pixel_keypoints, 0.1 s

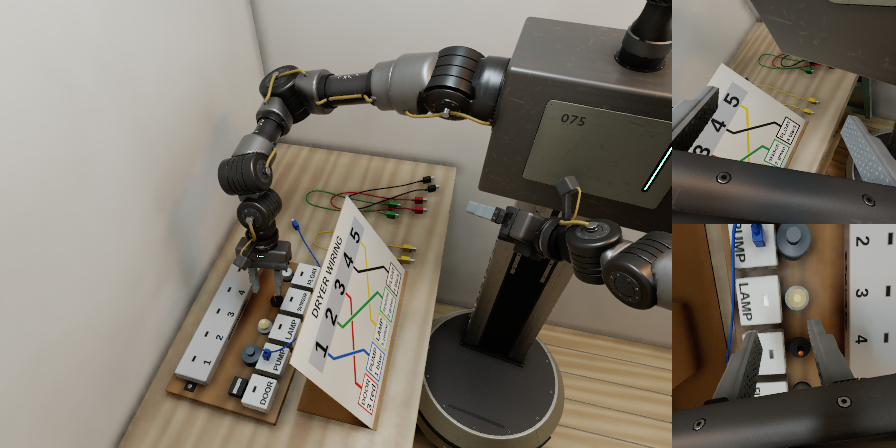R -156 144 1061, -1 84 55, -99 -9 12, 42. L 296 -12 863, -39 -25 89, 85 28 45, 110. Base. Camera 1058, -6 -64 -77

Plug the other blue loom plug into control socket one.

R428525508447580524422578522 L710515500 B500500500
